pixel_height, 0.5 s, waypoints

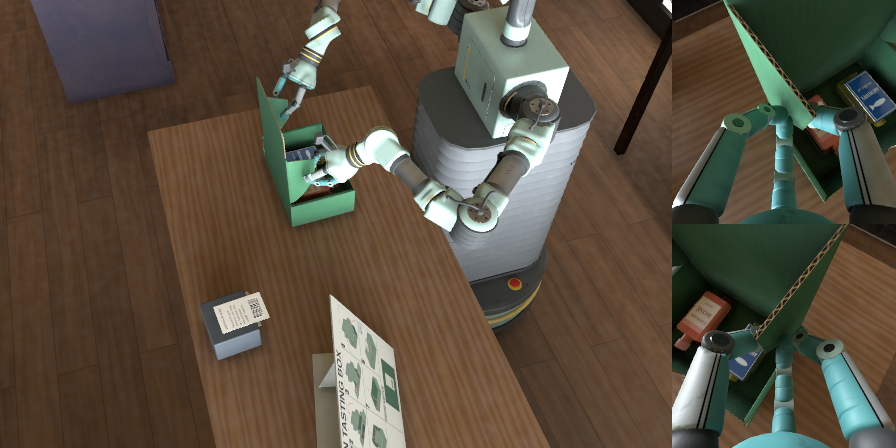R -135 1413 1456, -47 67 -57, -47 36 81, 5, tips 0 -15 146, -1 3 143, -11 7 144. L -55 1411 1224, -72 67 16, -12 -35 93, 3, tips 0 16 146, 2 -3 145, -8 -4 147. Base. Camera 1586, 1 80 61, 100 -1 0

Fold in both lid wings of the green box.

R282113170496502500496t500512494i490491492m511493493 L309174172504499503501t500488494i485510489m519511487 B500500500
